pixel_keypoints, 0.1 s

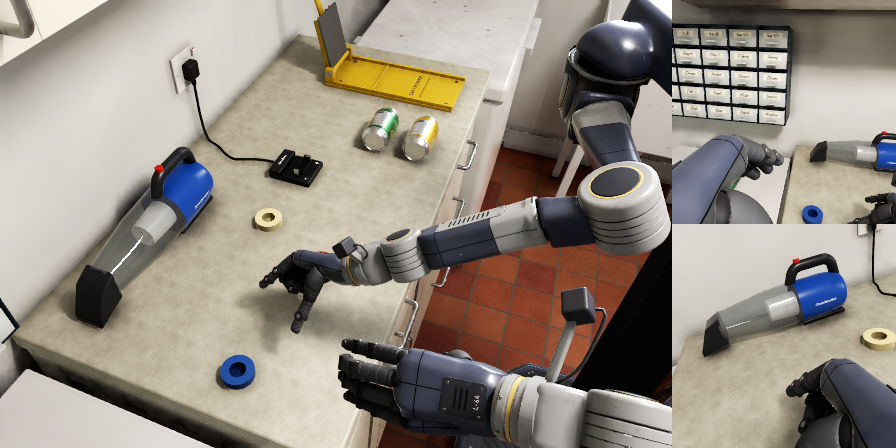R -93 132 941, -63 76 19, -55 -60 58, 65, tips 15 -8 124, 15 100 126, 6 44 74, -10 41 65, -22 40 59. L 71 146 620, -28 2 96, 95 15 28, 96, tips 15 12 123, 21 -106 124, 4 -106 125, -13 -107 122, -28 -104 102. Camera 830, 0 -71 -71

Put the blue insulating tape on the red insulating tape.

R475571479444680476417623480t500500500i500501500m500500500r500499501l501500501 L614735500609701500513688500
